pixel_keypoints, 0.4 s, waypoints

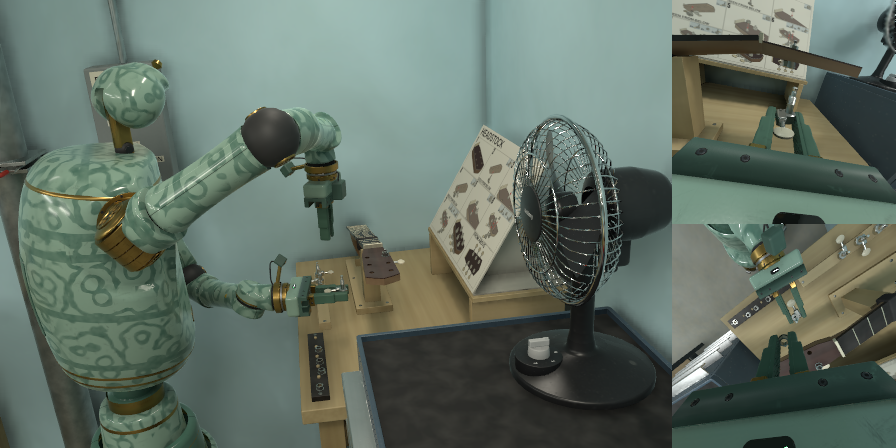R -19 18 1347, 8 94 33, 30 -34 89, 12. L 15 153 1418, 99 -8 -10, -6 34 -94, 24. Base. Camera 735, -9 -94 -33

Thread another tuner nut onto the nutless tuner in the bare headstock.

R519436512525518516522515508 L478598493531595500531589485 B500500500
